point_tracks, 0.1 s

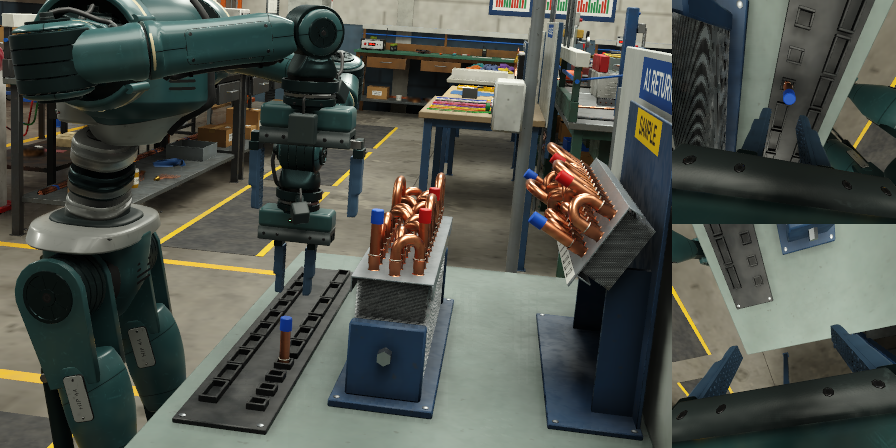R -39 -27 1197, -6 97 22, 98 9 -15, 110. L -66 94 1487, -7 97 22, -98 -10 15, 32. Base. Camera 536, 6 -98 -21
0: (308.4, 104.4, 1.171)
1: (252.5, 196.7, 1.207)
2: (355.2, 206.0, 1.187)
10: (297.2, 208.0, 1.460)
11: (275.9, 282.2, 1.491)
12: (309.0, 286.0, 1.483)
base: (0.000, 0.000, 0.000)

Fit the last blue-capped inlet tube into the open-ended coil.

0: (300.5, 108.5, 1.156)
1: (244.0, 201.8, 1.192)
2: (347.8, 211.5, 1.172)
10: (291.3, 224.4, 1.456)
11: (270.2, 298.7, 1.486)
12: (303.4, 302.6, 1.478)
